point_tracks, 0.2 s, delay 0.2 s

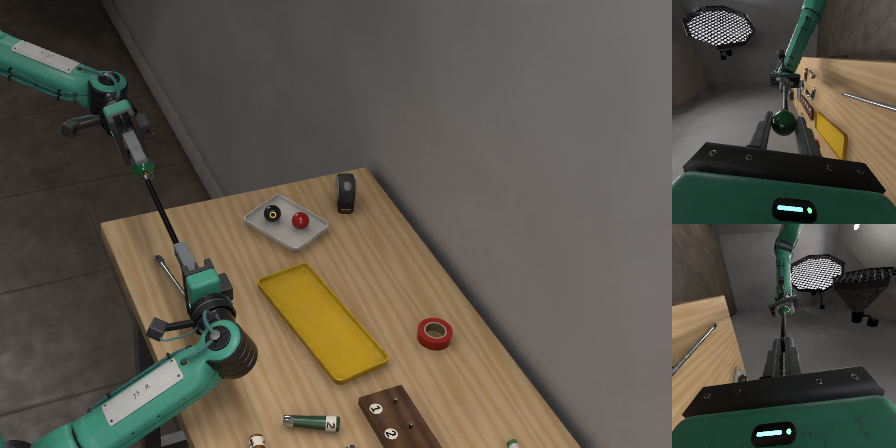R -247 47 1595, -42 -68 60, 3 -68 -73, 5. L -337 -100 1725, 43 67 -61, 10 63 77, 34. Camera 1265, 8 -77 -64
0: (207.8, 306.0, 1.523)
1: (182.6, 257.1, 1.604)
2: (181.4, 246.9, 1.586)
10: (121.6, 123.6, 1.797)
11: (145.9, 175.8, 1.745)
12: (138.1, 155.0, 1.704)

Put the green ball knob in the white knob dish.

0: (207.7, 306.1, 1.523)
1: (182.4, 255.8, 1.602)
2: (181.8, 247.5, 1.587)
10: (117.7, 116.6, 1.810)
11: (141.7, 166.1, 1.755)
12: (134.4, 149.3, 1.720)
